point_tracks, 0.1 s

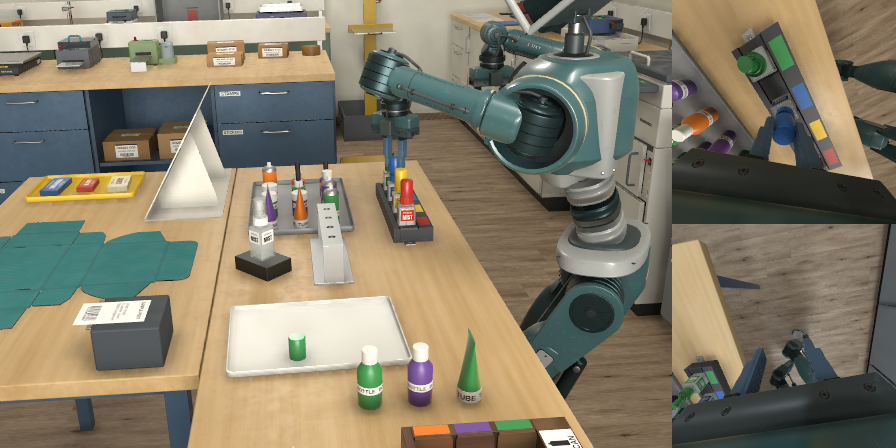R 420 -309 2048, 2 93 36, 99 -7 13, 52. L 145 -151 1841, 3 93 36, 80 20 -57, 27. Base. Camera 650, -2 -93 -36
0: (490.7, 66.2, 2.005)
1: (475.8, 111.1, 2.044)
2: (501.1, 109.6, 2.053)
10: (394.0, 113.5, 1.798)
11: (402.1, 162.9, 1.828)
12: (386.0, 160.1, 1.854)
base: (0.000, 0.000, 0.000)

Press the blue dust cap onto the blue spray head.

0: (490.6, 66.3, 2.006)
1: (475.7, 111.2, 2.044)
2: (501.0, 109.7, 2.053)
10: (394.6, 113.4, 1.798)
11: (398.1, 162.1, 1.835)
12: (391.1, 160.9, 1.847)
